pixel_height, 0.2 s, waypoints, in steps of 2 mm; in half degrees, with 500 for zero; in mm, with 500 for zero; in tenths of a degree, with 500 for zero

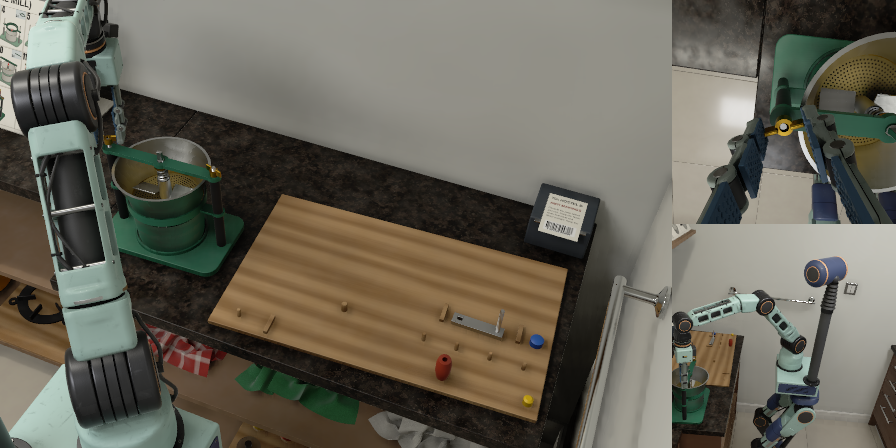R -399 960 1187, 0 100 0, 100 0 2, 35. Base. Camera 2013, 2 71 71, 100 -2 0

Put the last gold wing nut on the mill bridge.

R106132525500500500465 B500500500
